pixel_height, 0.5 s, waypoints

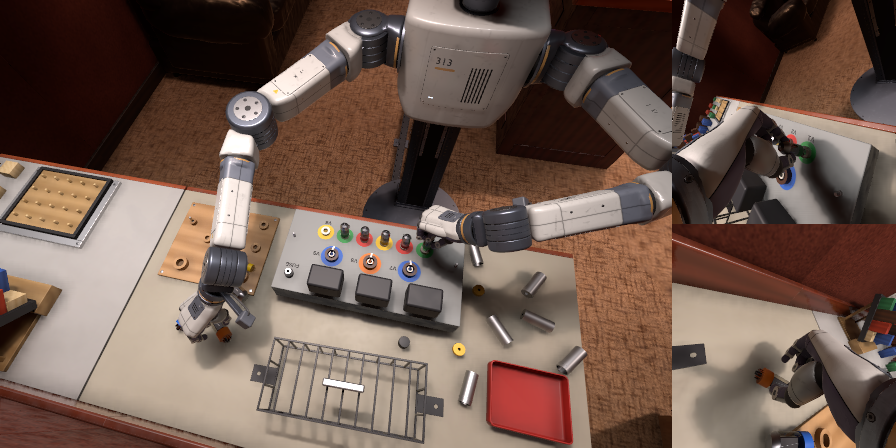R -310 798 166, 0 100 1, -80 0 -59, 25, tips 15 19 124, 15 75 126, 6 43 74, -10 40 66, -21 39 60. L 185 733 351, -16 98 -9, 63 3 -78, 7, tips 15 -31 124, 16 -62 125, 7 -45 62, -10 -42 56, -22 -42 50. Base. Camera 854, -4 88 47, 100 4 0

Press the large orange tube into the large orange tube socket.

R213328056500500500501t500500500i501501500m499500500r500500500l500500499 L428240113501500498493t501489497i501510497m500500501r500500500l500500500 B499500500
